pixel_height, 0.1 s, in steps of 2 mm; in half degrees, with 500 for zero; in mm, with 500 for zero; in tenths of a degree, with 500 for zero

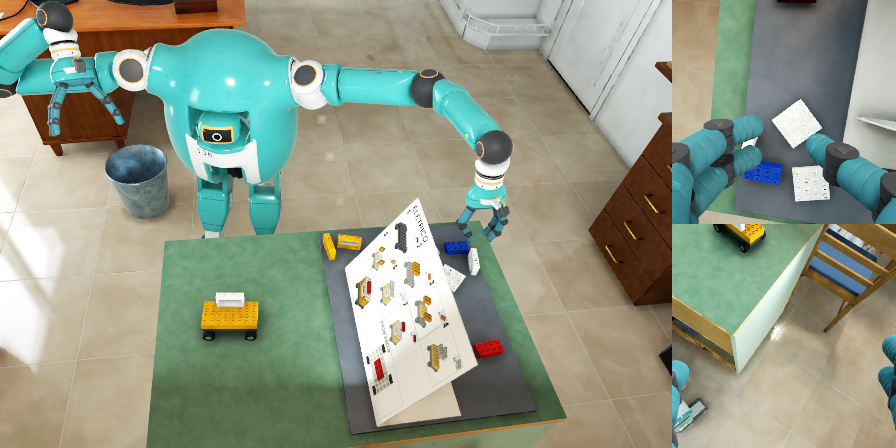R -520 771 946, 27 77 -58, -72 -25 -65, 126, tips 0 -75 146, 12 74 147, -12 74 147. L 408 888 767, 11 98 -19, -97 7 -23, 29, tips 0 24 145, 12 -22 147, -12 -23 147. Base. Camera 1964, 6 75 66, 100 -8 0

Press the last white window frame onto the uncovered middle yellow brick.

R087123597 L483236519510512504501t500500500i500500500m500500500 B500500500
